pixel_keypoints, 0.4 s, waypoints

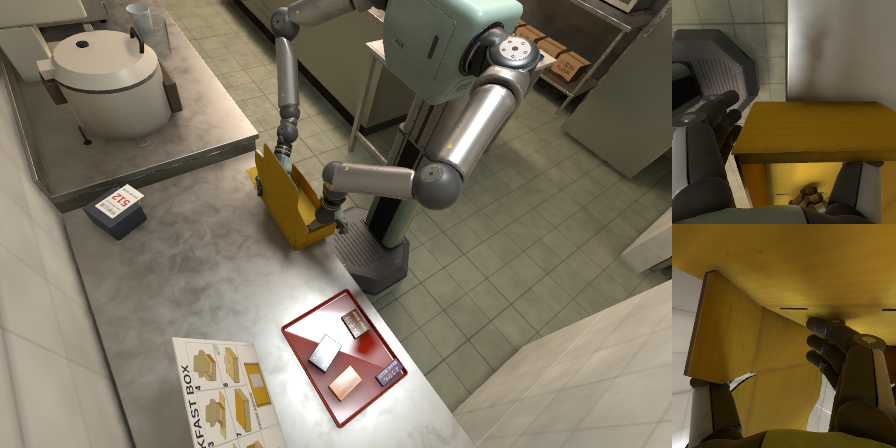R -227 -102 1185, -23 97 -10, 91 25 32, 56, tips 0 -40 145, 23 33 144, 0 34 146, -23 34 146. L -42 23 1152, -19 56 81, -86 30 -41, 98, tips 0 57 146, 23 -58 147, 0 -58 147, -23 -58 147. Base. Camera 1780, 15 -57 -81

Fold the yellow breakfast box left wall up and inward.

R443411515426454519442461517t500504500i500502502m500500500r500500500 L501495467472512479501493481t500501499i500500500m500500500r500501500
